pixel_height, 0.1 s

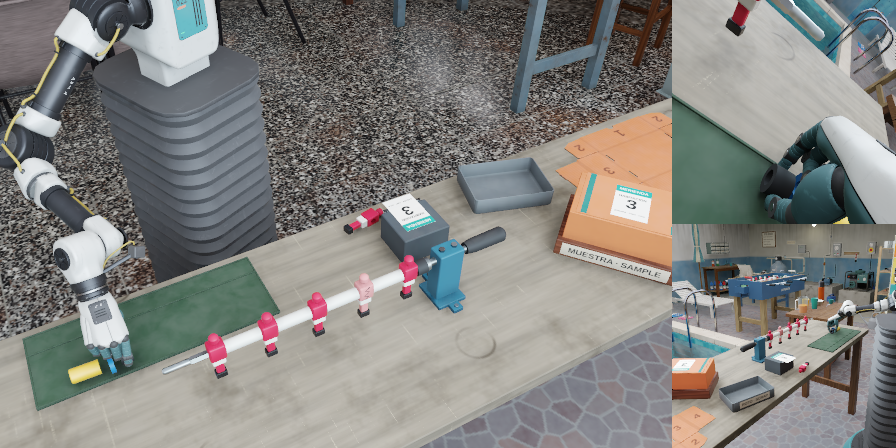R -437 1031 772, 0 100 0, 46 0 -89, 14, tips 15 27 124, 16 68 125, 7 45 63, -10 43 56, -22 41 51. Base. Camera 1060, -1 67 74, 100 2 0

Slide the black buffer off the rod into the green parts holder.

R124353028500500500487t500499500i500501500m500500500r500500500l501499501 B500500500
